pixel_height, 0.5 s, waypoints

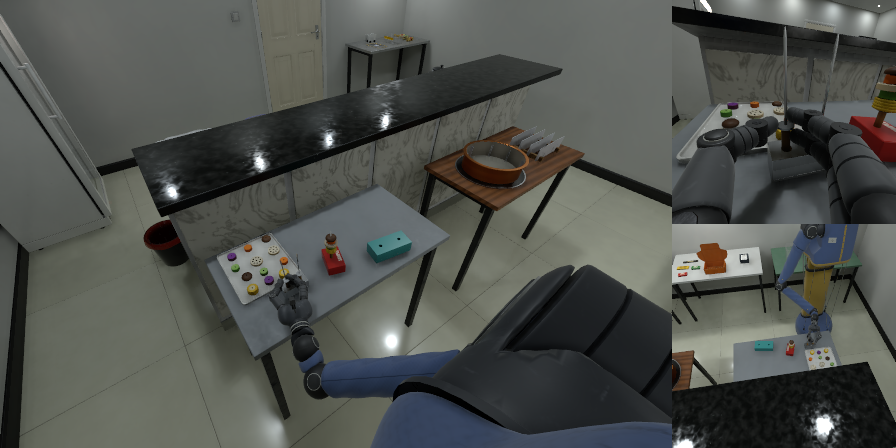R -178 877 658, -34 5 94, 94 1 34, 11, tips 0 -19 176, 15 12 178, -15 18 177. Base. Head -38 42. Camera 955, 0 67 74, 100 0 0

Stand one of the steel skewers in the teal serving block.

R284274129500500500489t500510496i500492497m500493498
